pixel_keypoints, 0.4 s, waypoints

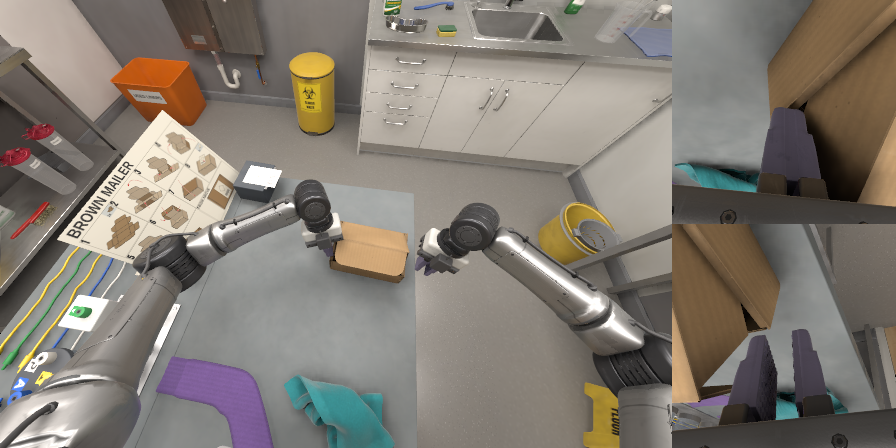R 223 104 587, -26 57 78, 88 48 -5, 16. L -20 67 640, 19 69 70, 97 -22 -5, 0. Base. Camera 694, 0 -49 -87

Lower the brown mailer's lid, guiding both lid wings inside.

R629515401580554411611546456 L482489501497534500487537501 B500500500
